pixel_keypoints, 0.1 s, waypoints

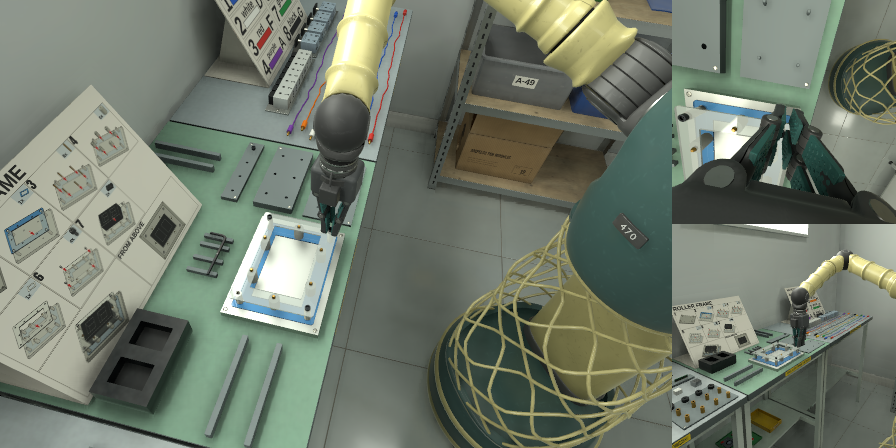R -5 -8 833, -6 63 78, 94 29 -16, 8. Base. Camera 1568, 6 -63 -77

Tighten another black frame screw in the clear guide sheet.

R502428498495490500502499496 B500500500
